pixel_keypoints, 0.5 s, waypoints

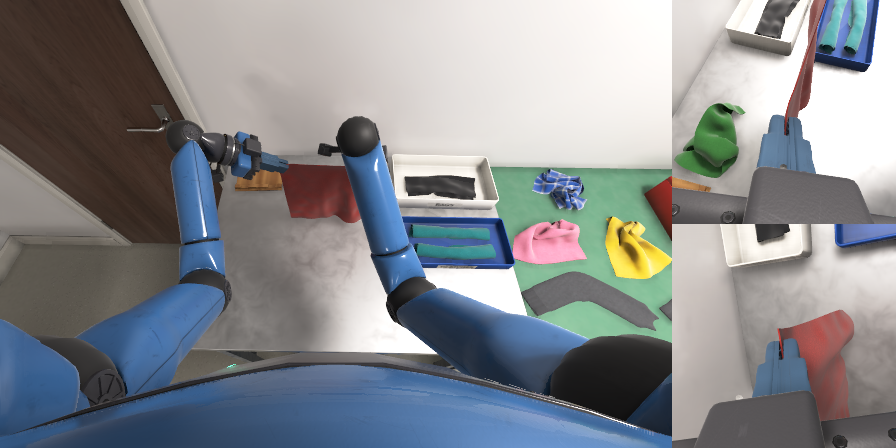R 89 -144 758, 22 5 97, 6 100 -6, 2. L -138 -146 760, 77 13 63, 14 92 -36, 2. Base. Head 0 60. Camera 896, 0 -50 -87

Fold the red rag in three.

R528394500534409499534418500 L399393501445416503445409500 B500500500
